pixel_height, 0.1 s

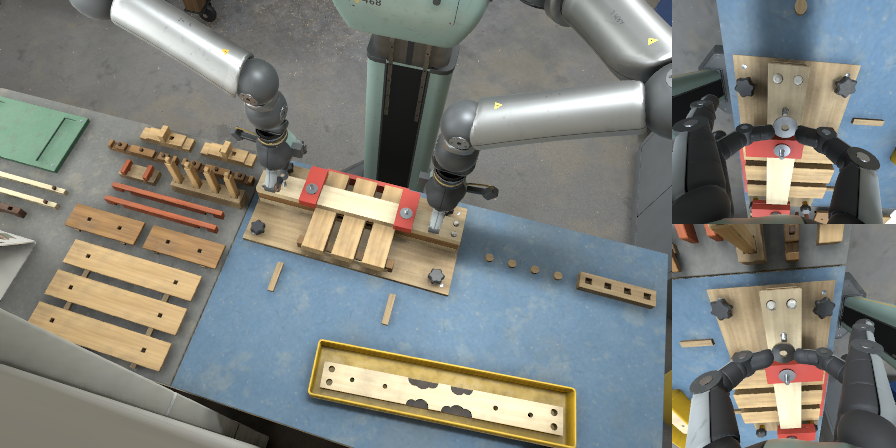R -146 959 597, 0 100 1, 29 -1 96, 20, tips 0 -20 129, 23 84 143, 0 18 130, -23 77 145. L 185 958 496, 0 100 -1, -30 0 -95, 21, tips 0 21 129, 23 -79 145, 0 -17 130, -23 -78 145. Base. Camera 1064, -3 90 44, 100 3 0

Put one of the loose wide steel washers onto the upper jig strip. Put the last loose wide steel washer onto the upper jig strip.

R282175099499500500485t500506497i500505497m500491495r500500500 L436214100500500500486t500496498i500500500m500508497r500500500 B500500500
